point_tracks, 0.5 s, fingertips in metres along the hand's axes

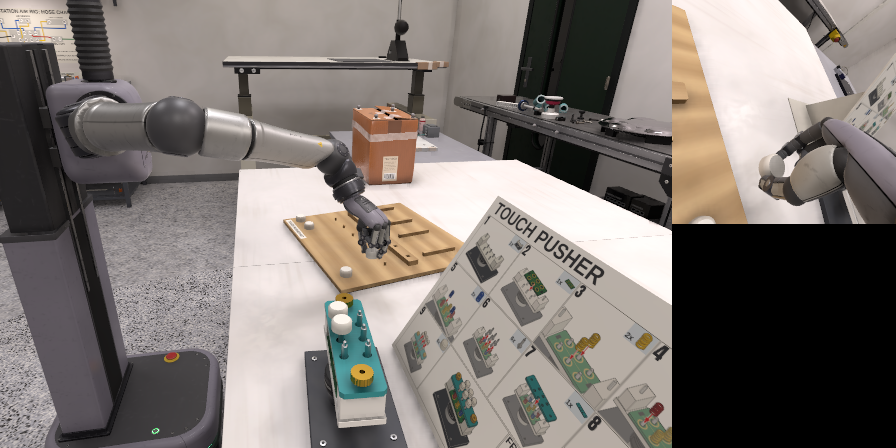R 73 53 861, -2 92 40, 78 26 -57, 12, tips 13 21 105, 13 56 105, 6 36 54, -8 34 49. Base. Camera 1220, 2 -92 -39
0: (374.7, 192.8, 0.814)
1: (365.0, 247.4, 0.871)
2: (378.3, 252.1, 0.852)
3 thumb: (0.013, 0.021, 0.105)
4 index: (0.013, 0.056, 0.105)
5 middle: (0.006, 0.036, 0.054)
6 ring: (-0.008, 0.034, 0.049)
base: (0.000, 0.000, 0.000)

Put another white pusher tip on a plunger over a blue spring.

0: (369.6, 178.9, 0.691)
1: (361.2, 244.6, 0.744)
2: (370.9, 247.9, 0.733)
3 thumb: (0.014, 0.031, 0.103)
4 index: (0.014, 0.047, 0.103)
5 middle: (0.006, 0.037, 0.053)
6 ring: (-0.008, 0.036, 0.047)
